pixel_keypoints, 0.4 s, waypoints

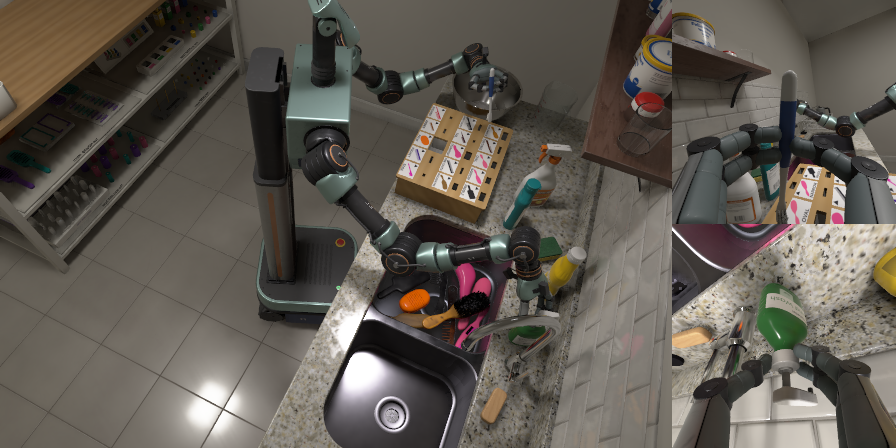R 525 245 1237, 32 83 46, 78 -50 37, 22, tips 0 -20 145, 12 18 146, -12 21 147. L 489 -421 1481, 1 69 -73, -98 14 11, 7, tips 0 14 129, 12 -10 130, -12 -9 130. Base. Camera 2193, 4 -55 -84

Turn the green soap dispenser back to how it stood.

R702579504695641502704636494t500516494i500490497m500486495 L645272500651298500656297501t500485488i500510495m500510495 B500500500
